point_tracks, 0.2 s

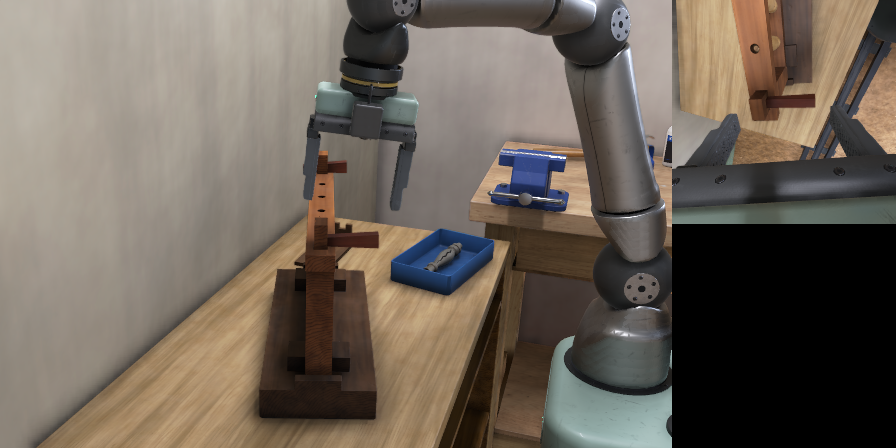R 19 -36 913, -14 93 34, 99 12 6, 91. Base. Camera 568, 2 -94 -34
0: (366.9, 90.1, 0.872)
1: (304.3, 186.1, 0.910)
2: (398.4, 197.9, 0.916)
base: (0.000, 0.000, 0.000)

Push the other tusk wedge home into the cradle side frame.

0: (365.0, 99.4, 0.876)
1: (302.7, 194.6, 0.914)
2: (396.4, 206.3, 0.920)
